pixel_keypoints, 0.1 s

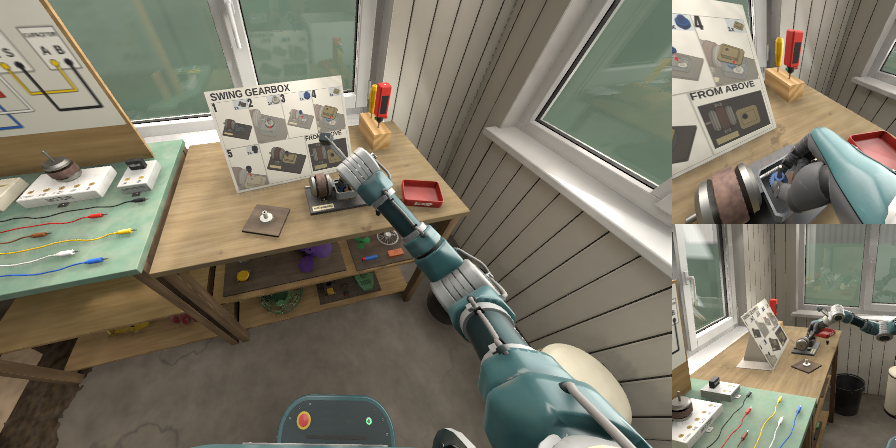R 22 -130 705, -40 31 87, 61 -62 50, 1, tips 15 35 124, 16 58 125, 6 44 71, -9 40 63, -21 40 56. Base. Camera 1272, 0 -65 -76

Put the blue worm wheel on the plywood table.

R525400491505434495507431489t501513496i501490496m500500498r500500497l500500498 B500500500
